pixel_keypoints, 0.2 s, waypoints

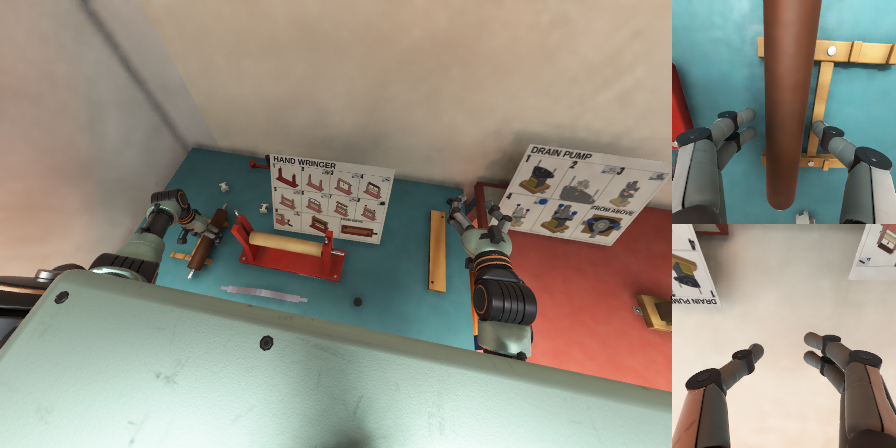R 319 -44 557, 17 -75 64, -99 -11 13, 44, tips 0 -31 146, 12 30 147, -12 30 146. L -479 50 903, 0 48 88, -98 -18 9, 62, tips 0 40 145, 12 -39 146, -12 -39 147. Base. Camera 859, 0 -49 -87

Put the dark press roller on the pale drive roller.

R649533500649472501624468499i500501500m500500500 L355496503363516502381521503t500500500i500501500m500500500 B500500500
